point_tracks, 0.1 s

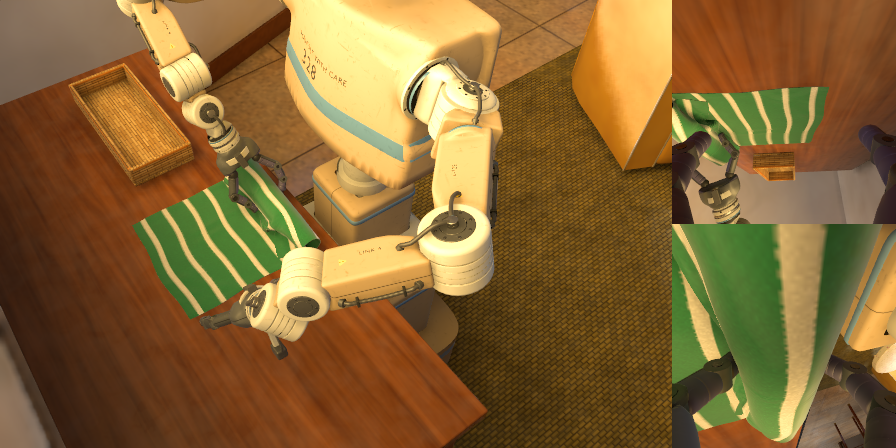R -148 -61 1359, 47 68 56, 78 -62 9, 58, tips 0 -39 146, 0 35 147. L -163 134 1084, -37 6 93, -83 44 -36, 119, tips 0 68 146, 0 -67 147. Base. Camera 1059, 0 -62 -78
0: (235.1, 153.3, 1.292)
1: (252.1, 205.5, 1.356)
2: (280.5, 183.5, 1.362)
3: (0.000, -0.039, 0.146)
4: (0.000, 0.035, 0.147)
10: (258.5, 305.7, 0.973)
11: (204.2, 321.0, 1.060)
12: (275.3, 282.1, 1.109)
13: (0.000, 0.068, 0.146)
14: (0.000, -0.067, 0.147)
base: (0.000, 0.000, 0.000)

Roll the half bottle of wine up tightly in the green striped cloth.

0: (234.1, 154.1, 1.292)
1: (254.7, 203.7, 1.358)
2: (277.5, 185.6, 1.362)
3: (0.000, -0.013, 0.139)
4: (0.000, -0.003, 0.133)
10: (258.6, 305.7, 0.973)
11: (204.1, 321.1, 1.059)
12: (275.6, 282.0, 1.109)
14: (0.000, -0.068, 0.147)
